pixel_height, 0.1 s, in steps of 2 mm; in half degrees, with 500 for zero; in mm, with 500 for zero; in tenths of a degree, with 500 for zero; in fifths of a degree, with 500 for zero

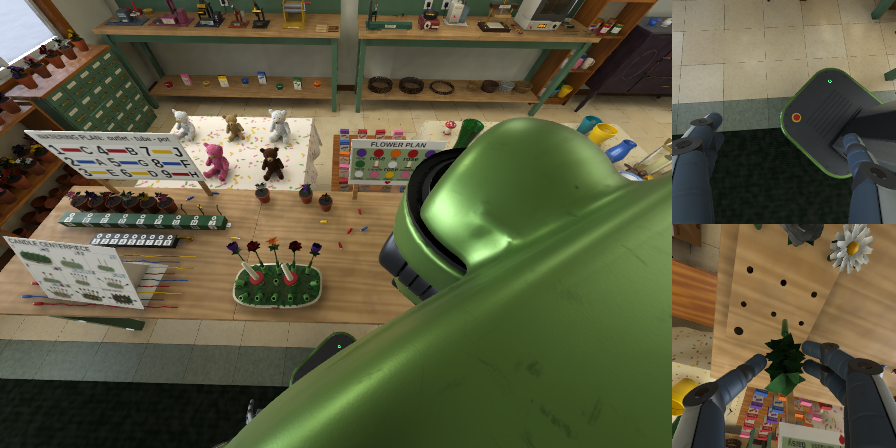R 518 764 489, -5 99 14, -92 1 -39, 38, tips 0 -28 145, 12 27 146, -12 28 146. L -248 1104 -152, 6 89 45, 98 3 -17, 126, tips 0 75 145, 12 -74 147, -12 -74 147. Base. Head -42 57. Camera 1810, 0 85 53, 100 -1 0

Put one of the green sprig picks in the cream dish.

R455220528500500500485t500508497i500492498m500493498
